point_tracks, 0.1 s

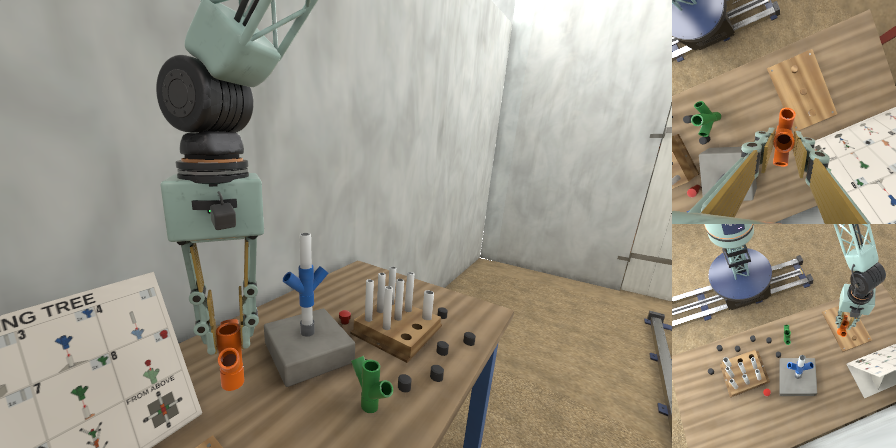R -167 167 479, -1 96 26, -95 7 -30, 35. Camera 534, 1 -96 -27
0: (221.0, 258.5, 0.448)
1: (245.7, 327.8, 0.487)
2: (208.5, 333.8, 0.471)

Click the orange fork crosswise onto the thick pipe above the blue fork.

0: (237.4, 225.5, 0.478)
1: (249.3, 294.5, 0.513)
2: (236.7, 296.4, 0.506)
